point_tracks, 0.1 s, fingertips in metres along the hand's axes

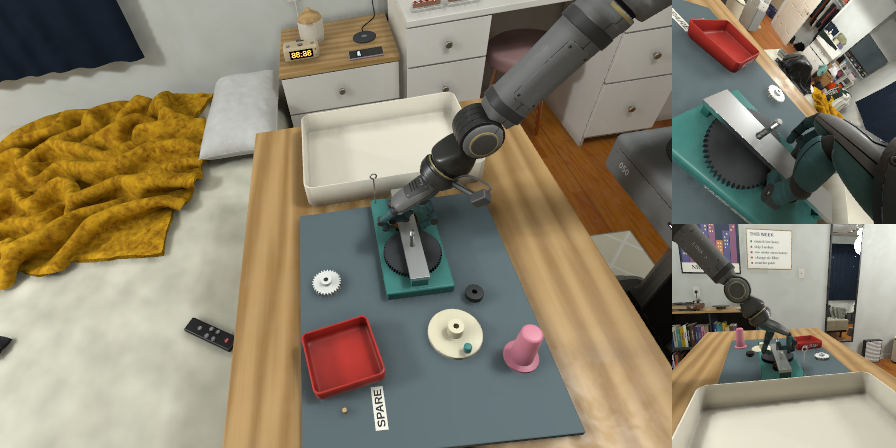R 131 10 736, 14 65 74, -99 14 6, 29, tips 13 11 91, 13 68 92, 5 36 62. Base. Camera 634, -14 -65 -75
0: (406.7, 180.2, 0.647)
1: (420.6, 226.7, 0.735)
2: (393.8, 230.5, 0.738)
3 thumb: (0.013, 0.011, 0.091)
4 index: (0.013, 0.068, 0.092)
5 middle: (0.005, 0.036, 0.062)
base: (0.000, 0.000, 0.000)

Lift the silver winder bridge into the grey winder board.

0: (406.9, 185.0, 0.654)
1: (420.7, 230.5, 0.742)
2: (393.8, 234.3, 0.745)
3 thumb: (0.013, 0.010, 0.091)
5 middle: (0.005, 0.037, 0.062)
